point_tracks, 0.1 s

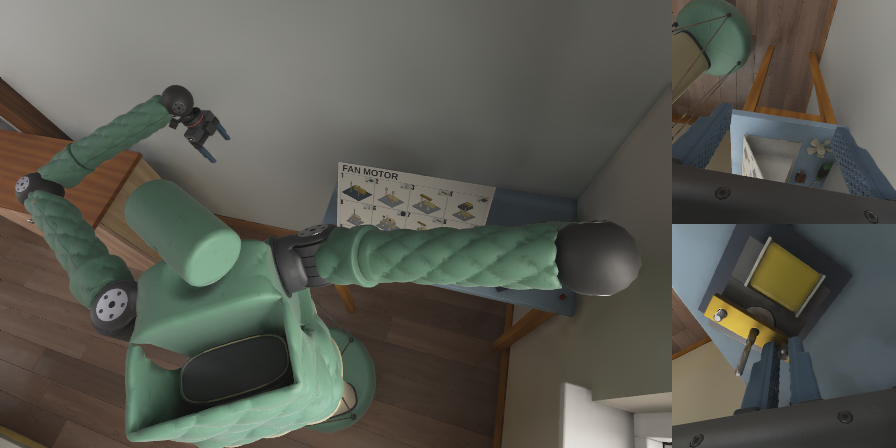R 621 131 1207, 16 47 87, 50 -80 34, 10. L -398 -259 1258, 34 51 79, 35 -85 39, 90. Base. Camera 1296, -15 -47 -87
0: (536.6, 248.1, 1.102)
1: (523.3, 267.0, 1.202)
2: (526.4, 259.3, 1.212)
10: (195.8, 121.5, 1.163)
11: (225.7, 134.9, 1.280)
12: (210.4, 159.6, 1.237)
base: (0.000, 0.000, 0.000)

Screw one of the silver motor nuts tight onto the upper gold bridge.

0: (536.2, 248.5, 1.105)
1: (522.4, 266.5, 1.206)
2: (526.6, 260.5, 1.213)
10: (195.8, 121.4, 1.163)
11: (225.8, 134.9, 1.280)
12: (210.4, 159.6, 1.237)
